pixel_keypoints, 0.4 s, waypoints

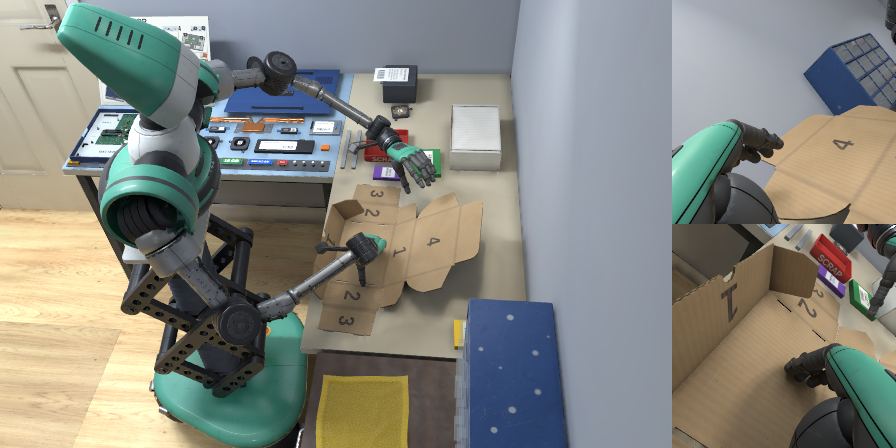R 79 110 1750, 9 66 74, 15 -75 65, 96, tips 15 -8 123, 21 106 124, 4 105 126, -12 106 122, -28 104 102. L 217 -102 1807, 42 91 1, -26 11 96, 96, tips 15 12 123, 21 -106 124, 4 -106 126, -13 -107 122, -28 -104 102. Base. Camera 2170, -9 -68 -73

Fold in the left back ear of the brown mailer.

R527519504526588503531541502t499500500i500500500m500497501r500499500l500500500 L571404510581467508597459513i500500500m500501500 B500500500
